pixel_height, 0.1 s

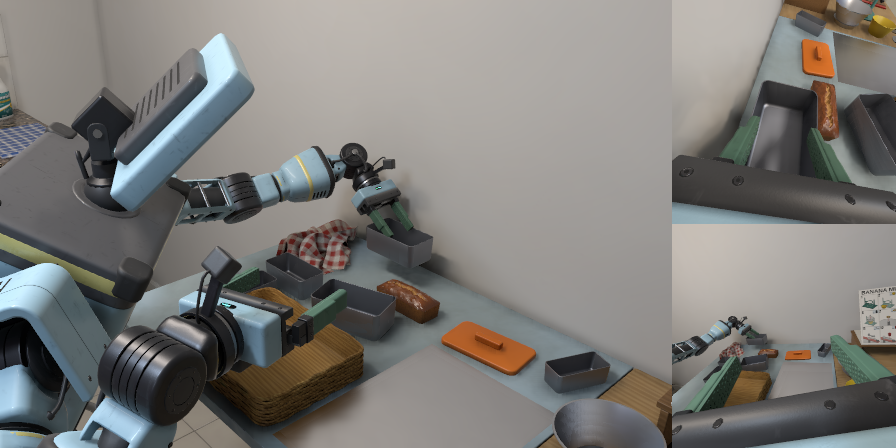R -47 383 668, 54 7 84, 84 -6 -53, 110. L 151 683 1481, 53 61 -59, -75 1 -67, 59. Base. Camera 809, 0 41 91, 100 0 0

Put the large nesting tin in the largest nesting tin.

R291289426 L393223150499496500505 B500500500
